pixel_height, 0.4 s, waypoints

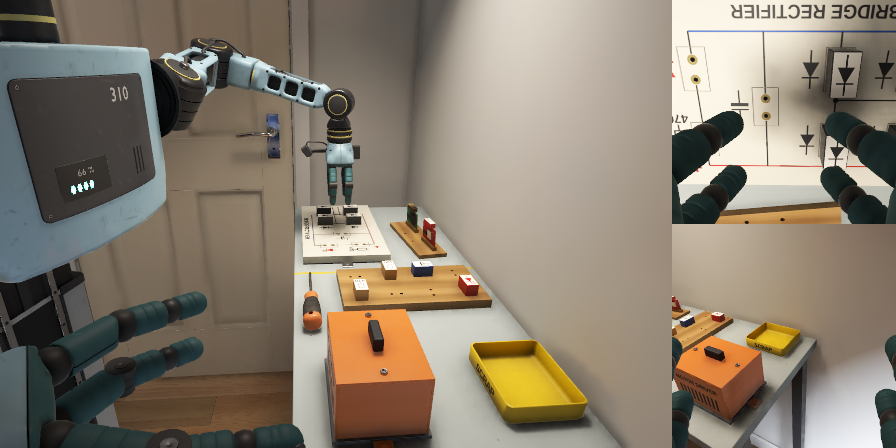R -65 178 186, 81 17 56, 57 2 -82, 112, tips 19 -66 131, 19 66 131, -19 66 131, -19 -66 131. L 12 318 984, 1 100 -1, -8 1 100, 46, tips 19 31 131, 19 -31 131, -19 -31 131, -19 31 131. Base. Camera 435, 0 37 93, 100 -1 0

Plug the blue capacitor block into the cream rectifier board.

R219389257500500500500 L387211124500499501502t500501500i500499500m500499500r500501500 B500500500
